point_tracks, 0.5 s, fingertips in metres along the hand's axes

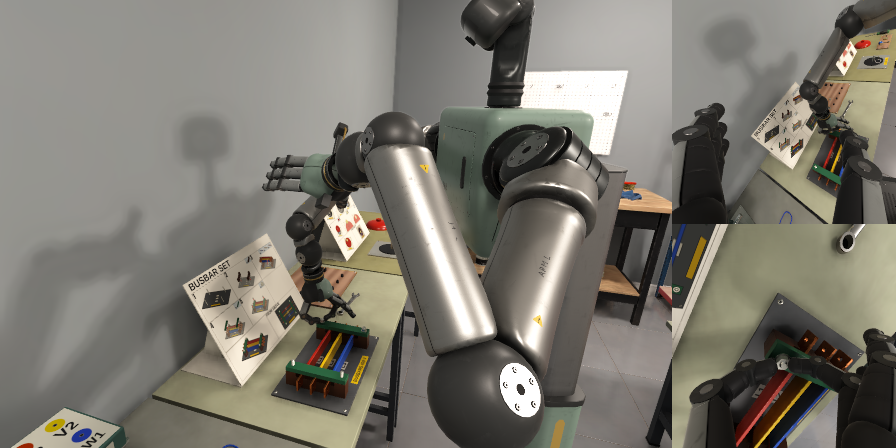R -40 297 1183, 16 92 35, 94 -25 25, 10, tips 0 -16 129, 23 90 138, 0 12 130, -23 91 138. L -54 -66 749, -39 9 91, 88 34 34, 126, tips 0 76 145, 23 -74 147, 0 -74 147, -23 -74 147. Base. Camera 1548, 1 -95 -31
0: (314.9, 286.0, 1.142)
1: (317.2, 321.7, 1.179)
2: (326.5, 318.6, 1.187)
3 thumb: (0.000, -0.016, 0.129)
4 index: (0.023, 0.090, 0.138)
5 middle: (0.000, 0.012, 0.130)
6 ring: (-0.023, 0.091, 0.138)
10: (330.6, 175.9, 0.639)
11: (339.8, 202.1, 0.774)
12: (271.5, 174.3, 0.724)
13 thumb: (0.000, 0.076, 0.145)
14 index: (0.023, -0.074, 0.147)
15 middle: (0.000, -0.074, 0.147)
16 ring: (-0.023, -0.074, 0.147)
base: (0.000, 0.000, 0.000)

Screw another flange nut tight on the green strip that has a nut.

0: (316.3, 283.3, 1.161)
1: (319.8, 319.8, 1.190)
2: (324.3, 321.2, 1.176)
3 thumb: (0.000, -0.013, 0.127)
4 index: (0.023, 0.091, 0.138)
5 middle: (0.000, 0.006, 0.128)
6 ring: (-0.023, 0.091, 0.137)
10: (330.7, 175.9, 0.640)
11: (339.9, 202.0, 0.774)
12: (271.6, 174.2, 0.724)
